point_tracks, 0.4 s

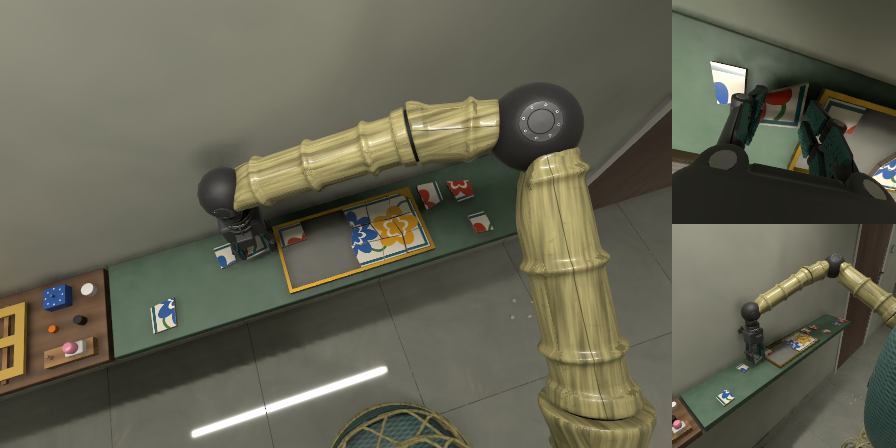R -180 43 883, 4 42 91, 96 -28 8, 53. Base. Camera 856, -4 -41 -91
0: (240.1, 219.4, 0.774)
1: (238.1, 246.9, 0.880)
2: (270.0, 237.5, 0.886)
base: (0.000, 0.000, 0.000)

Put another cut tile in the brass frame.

0: (239.9, 218.6, 0.766)
1: (238.9, 245.6, 0.873)
2: (269.2, 237.9, 0.877)
